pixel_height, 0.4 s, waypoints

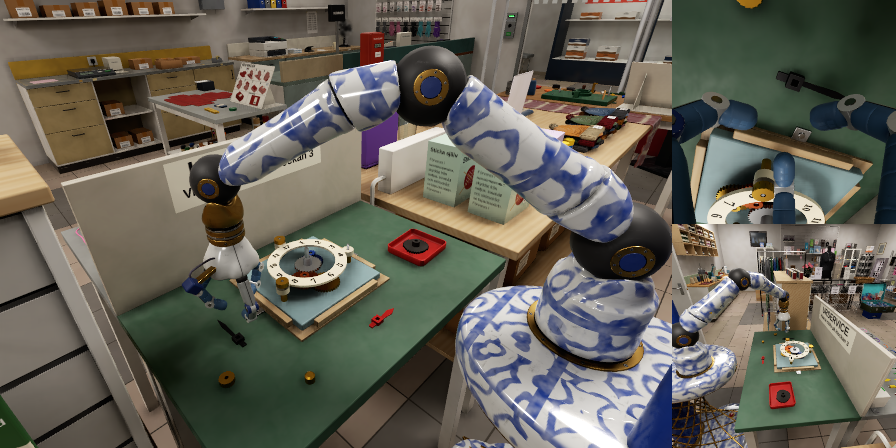R -186 466 522, -1 100 0, -58 -1 81, 44, tips 0 -30 133, 26 15 132, -26 15 132. Base. Camera 549, -1 49 87, 100 2 0

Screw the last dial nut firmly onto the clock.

R223364038499434500499t500499500i500500500m500500500 B500500500
